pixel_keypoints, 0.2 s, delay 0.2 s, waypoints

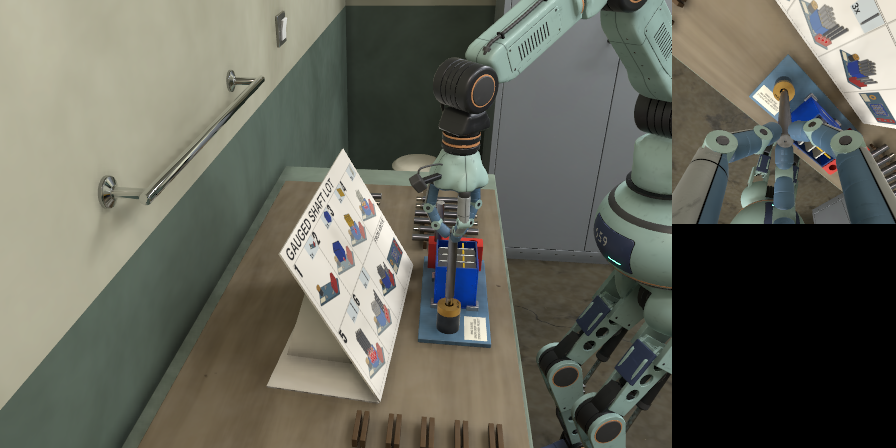R 200 12 1073, 2 88 47, -10 -47 88, 10, tips 0 -11 146, 11 7 146, -12 7 146. Base. Camera 750, -3 -88 -47

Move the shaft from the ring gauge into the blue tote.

R630353511626457513623448509t500519489i476486482m525486482 B501500500
